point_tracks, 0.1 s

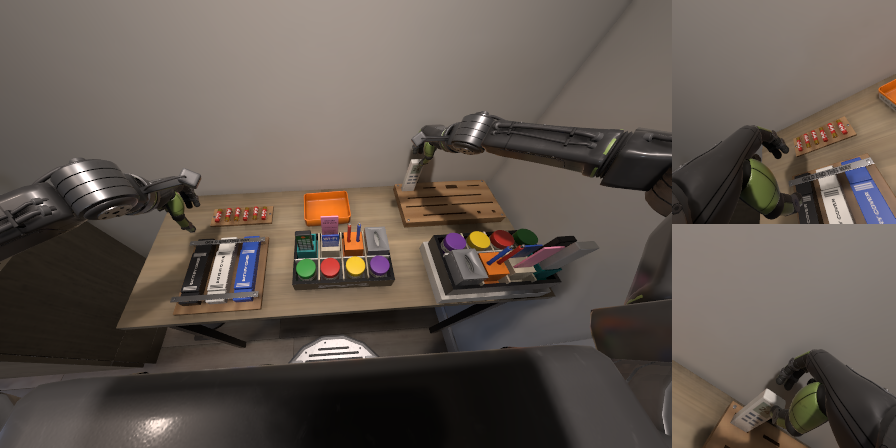R 254 -205 677, -2 38 93, -8 -92 37, 29, tips 14 25 124, 24 69 126, 6 69 125, -10 40 66, -22 39 60. L -335 -21 518, 0 56 83, 31 79 -53, 57, tips 15 -10 124, 24 -83 126, 7 -83 125, -10 -41 66, -22 -39 60. Base. Head -3 56. Camera 619, 0 -56 -83
0: (436.5, 124.1, 0.565)
1: (420.9, 162.0, 0.667)
2: (417.3, 148.8, 0.686)
3: (0.014, 0.025, 0.124)
4: (0.024, 0.069, 0.126)
5: (0.006, 0.069, 0.125)
6: (-0.010, 0.040, 0.066)
7: (-0.022, 0.039, 0.060)
10: (156.3, 175.5, 0.419)
11: (189.6, 227.1, 0.498)
12: (190.8, 201.5, 0.539)
13: (0.015, -0.010, 0.124)
14: (0.024, -0.083, 0.126)
15: (0.007, -0.083, 0.125)
16: (-0.010, -0.041, 0.066)
17: (-0.022, -0.039, 0.060)
base: (0.000, 0.000, 0.000)
head: (-0.060, 0.973)

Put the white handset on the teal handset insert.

0: (433.5, 131.1, 0.582)
1: (418.7, 167.0, 0.684)
2: (415.4, 154.0, 0.702)
3: (0.015, 0.025, 0.124)
4: (0.024, 0.069, 0.125)
6: (-0.010, 0.040, 0.065)
7: (-0.021, 0.039, 0.060)
10: (156.5, 175.4, 0.420)
11: (189.7, 227.0, 0.498)
12: (190.9, 201.4, 0.539)
13: (0.015, -0.011, 0.124)
17: (-0.021, -0.039, 0.060)
head: (-0.060, 0.971)
